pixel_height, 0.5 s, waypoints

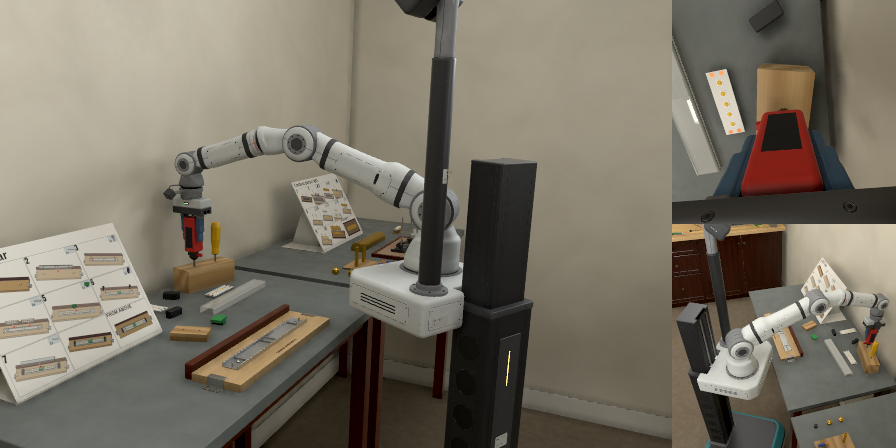R -421 423 1828, 3 100 2, -89 1 46, 42. Base. Camera 587, 1 20 98, 100 -3 0

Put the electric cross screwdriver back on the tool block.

R192235165500500501524
